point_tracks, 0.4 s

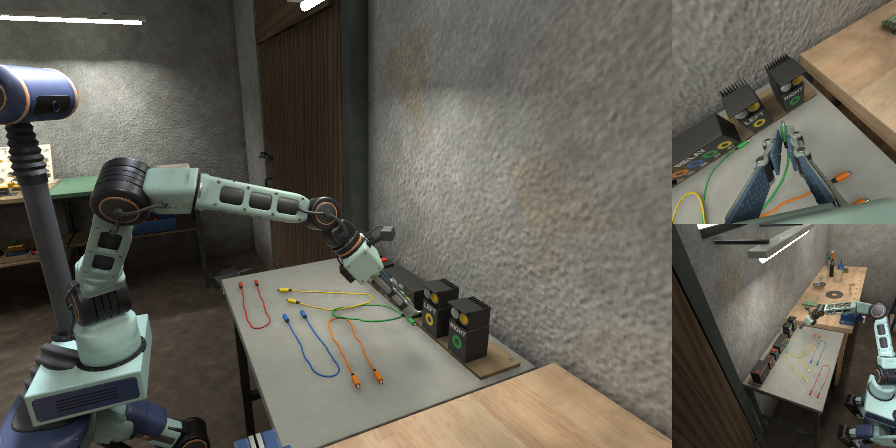R 151 179 878, 65 71 26, 5 30 -95, 11. Base. Camera 559, -3 -95 -30
0: (370.0, 267.7, 0.847)
1: (403.2, 301.9, 0.893)
2: (406.2, 309.0, 0.864)
base: (0.000, 0.000, 0.000)

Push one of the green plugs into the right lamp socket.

0: (397.5, 291.0, 0.778)
1: (426.4, 321.6, 0.842)
2: (432.0, 326.4, 0.824)
